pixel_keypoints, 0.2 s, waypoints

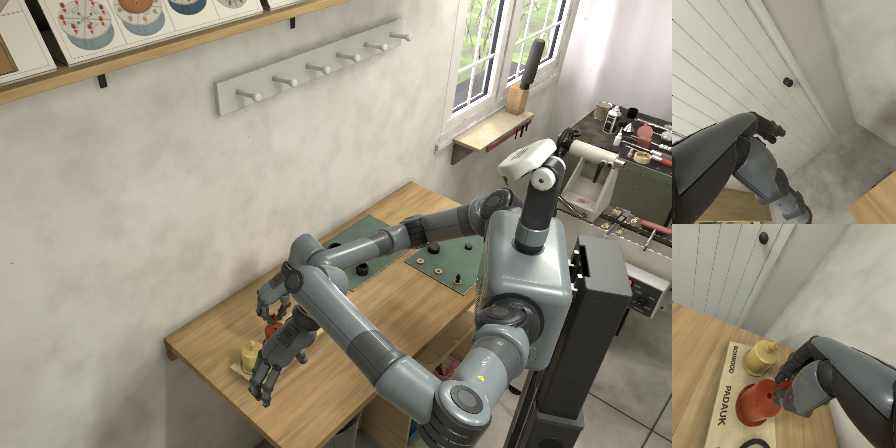R -167 257 1586, -2 80 60, -91 23 -33, 6, tips 16 35 123, 25 59 124, 6 57 124, -13 42 57. L -113 302 1159, -2 80 61, 74 -40 54, 96, tips 17 13 122, 29 -106 123, 6 -107 125, -18 -107 121. Camera 2169, 2 -80 -60

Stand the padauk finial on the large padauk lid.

R437591501442637500436640502t502515495i499492497m500493497r500499500 L441662500
